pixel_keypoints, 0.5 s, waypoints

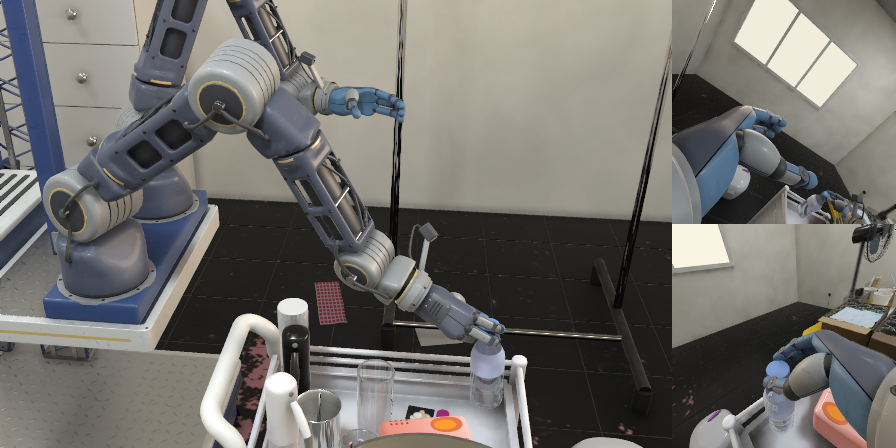R 232 154 1159, 75 35 56, 39 43 -81, 22, tips 13 21 104, 19 55 106, 4 57 105, -9 36 47. L 78 -207 1394, 36 47 -80, -93 18 -32, 74, tips 13 4 105, 18 -82 105, 3 -83 105, -10 -83 102. Camera 913, 0 -88 -48

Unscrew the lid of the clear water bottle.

R581511483630546480641558490t504533486i498482493m500483493r500500500 L518304498518343497568333498t500500500i500499500m500500500r500500500
